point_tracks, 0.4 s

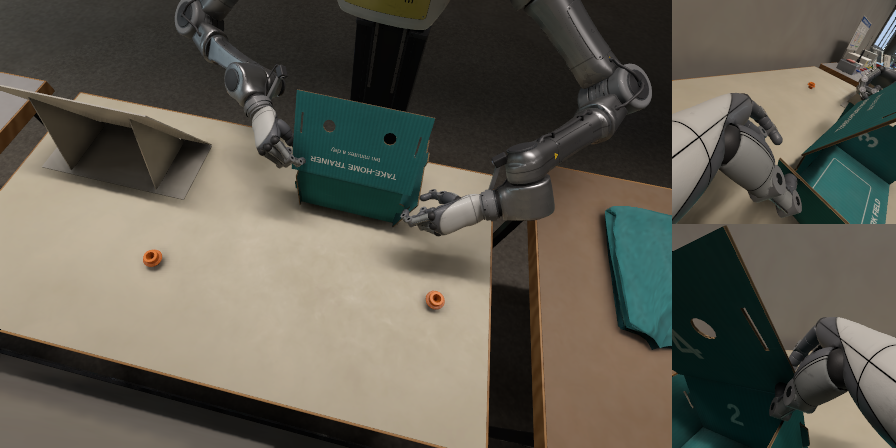R -74 -140 782, 69 61 40, -15 66 -74, 0, tips 18 40 121, 20 54 122, 7 49 68, -11 46 61. L 177 -45 781, -56 -23 80, 72 -60 34, 26, tips 15 -22 122, 16 -82 124, 7 -47 80, -11 -43 71. Base. Camera 797, 3 -46 -89
0: (261.9, 123.7, 0.734)
1: (303.4, 159.5, 0.789)
2: (301.4, 164.1, 0.774)
3: (0.018, 0.040, 0.121)
4: (0.020, 0.054, 0.122)
5: (0.007, 0.049, 0.068)
6: (-0.011, 0.046, 0.061)
10: (456.8, 214.4, 0.686)
11: (418.8, 197.6, 0.789)
12: (405.8, 209.3, 0.773)
13: (0.015, -0.022, 0.122)
14: (0.016, -0.082, 0.124)
15: (0.007, -0.047, 0.080)
16: (-0.011, -0.043, 0.071)
base: (0.000, 0.000, 0.000)

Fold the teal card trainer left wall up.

0: (263.1, 127.0, 0.740)
1: (304.2, 162.0, 0.796)
2: (302.2, 166.7, 0.781)
3: (0.020, 0.061, 0.113)
4: (0.024, 0.035, 0.110)
10: (441.8, 209.5, 0.692)
11: (406.5, 192.6, 0.795)
12: (392.5, 204.9, 0.779)
13: (0.015, -0.019, 0.122)
14: (0.016, -0.081, 0.124)
